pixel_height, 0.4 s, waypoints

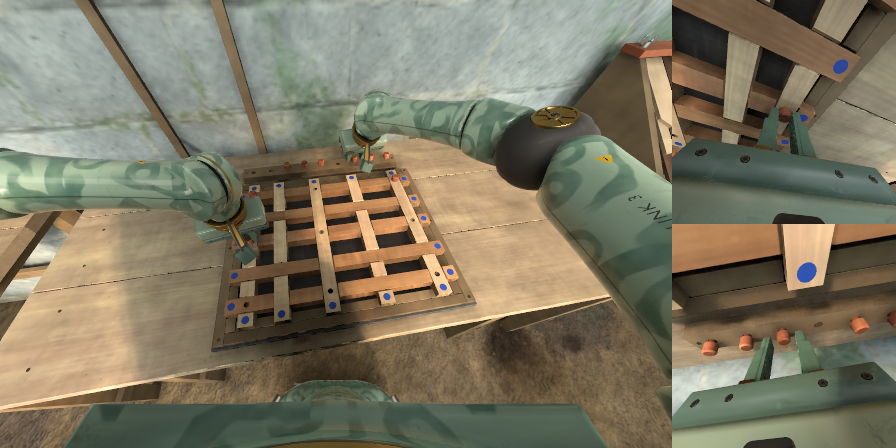R 56 420 555, -12 87 48, -97 0 -25, 32. L -192 414 264, -8 97 23, -95 0 -32, 16. Base. Head 0 54. Camera 454, 0 81 59, 100 0 0

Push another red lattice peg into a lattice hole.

R354155033500501500469 L247237038500501500484 B500500500 E499501
